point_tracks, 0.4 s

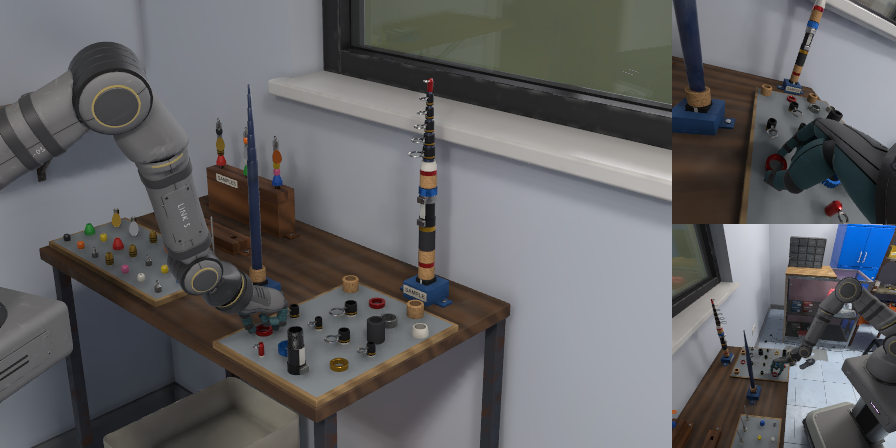R -114 161 1510, -9 65 75, 97 -11 21, 13, tips 13 22 105, 13 58 106, 5 36 62. Base. Camera 748, -2 -92 -38
0: (265.5, 278.8, 1.420)
1: (252.5, 326.7, 1.507)
2: (273.0, 324.0, 1.514)
3: (0.013, 0.022, 0.105)
4: (0.013, 0.058, 0.106)
5: (0.005, 0.036, 0.062)
base: (0.000, 0.000, 0.000)

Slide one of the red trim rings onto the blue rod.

0: (264.8, 280.4, 1.421)
1: (255.4, 327.7, 1.509)
2: (268.0, 326.1, 1.513)
3: (0.013, 0.028, 0.103)
4: (0.014, 0.049, 0.104)
5: (0.005, 0.036, 0.057)
